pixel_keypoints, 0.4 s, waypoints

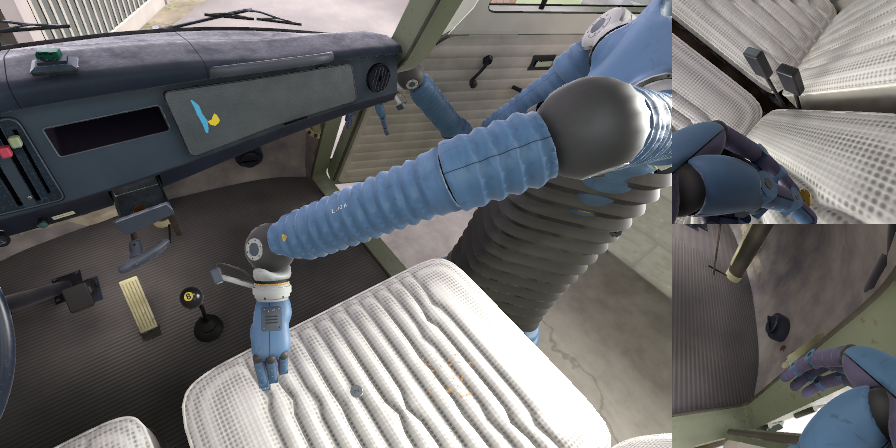R 114 -339 1339, -9 66 74, -96 -24 10, 116, tips 15 -27 139, 23 111 142, 6 111 142, -11 111 137. L -126 271 693, -6 81 58, -14 -58 80, 3, tips 17 -29 144, 15 -60 142, 6 -35 75, -9 -33 63. Camera 752, 9 -66 -74

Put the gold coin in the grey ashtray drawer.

R536310500549363500512350500 L421593279424664311420678314t499495500i500505498m500500498r500500500
